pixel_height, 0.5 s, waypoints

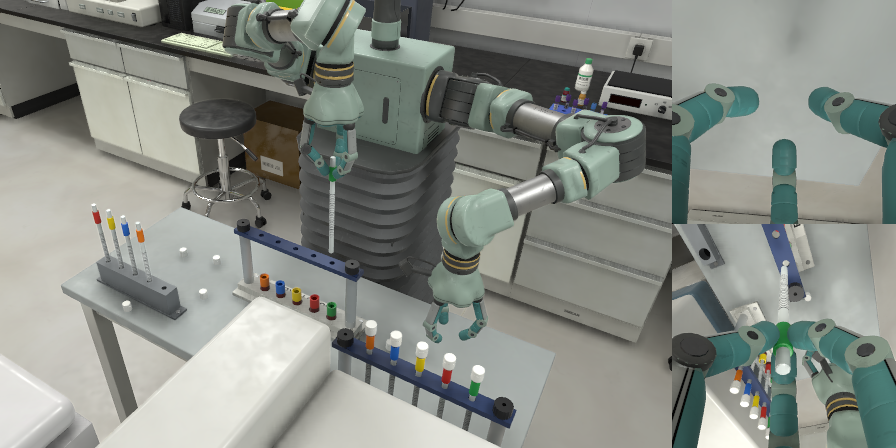R 0 459 832, -1 100 -2, 99 1 15, 8, tips 0 -12 146, 10 6 147, -11 6 147. L 211 732 727, 0 100 0, -13 0 99, 38, tips 0 27 146, 23 -14 147, -24 -13 146. Base. Camera 831, 1 57 82, 100 -1 0

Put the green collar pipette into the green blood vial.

R332177350499500501492t500508496i489493494m511492493 L447328100500500500501t500500500i500498500m501500499 B500500500
